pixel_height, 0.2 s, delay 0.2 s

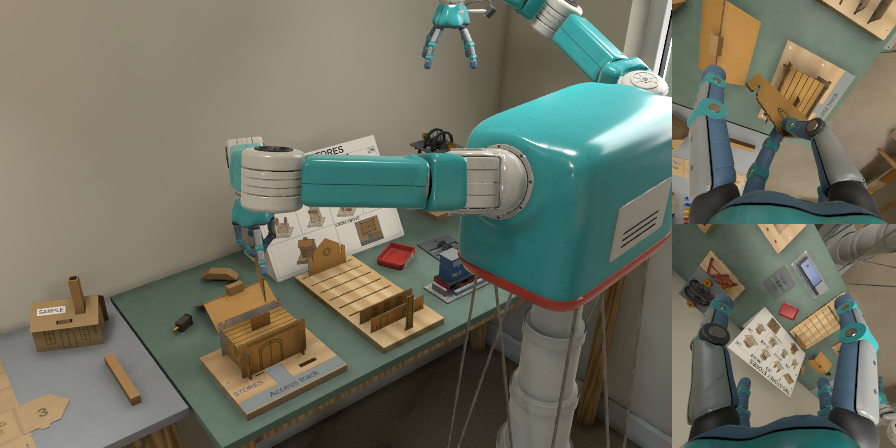R 255 393 1547, 0 100 0, -75 0 -66, 126, tips 0 -73 123, 72 0 123, 0 72 123, -72 0 123. L -180 685 1170, 1 100 2, 97 -2 26, 0, tips 0 6 123, 79 0 121, 0 -6 123, -85 0 117. Base. Camera 931, -1 47 88, 100 2 0

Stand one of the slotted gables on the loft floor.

R448057539t500500500 L230283219499461502500t500491495i500500500m500513492r499500500 B500500500
